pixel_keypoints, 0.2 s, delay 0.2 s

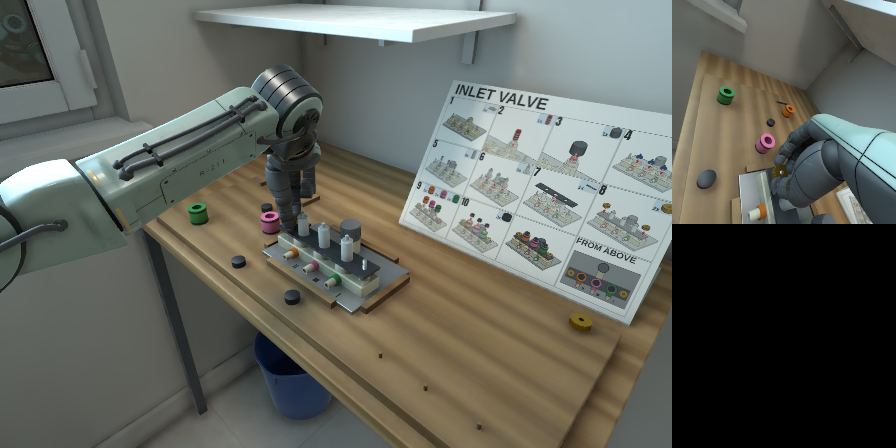R -82 -14 724, 2 85 53, -6 -53 85, 16, tips 20 39 149, 31 74 150, 8 73 149, -13 49 76. Base. Camera 448, -2 -86 -52

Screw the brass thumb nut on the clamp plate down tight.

R445389502449490512455482492t502523492i498490497m500491496r500501495 B500500500
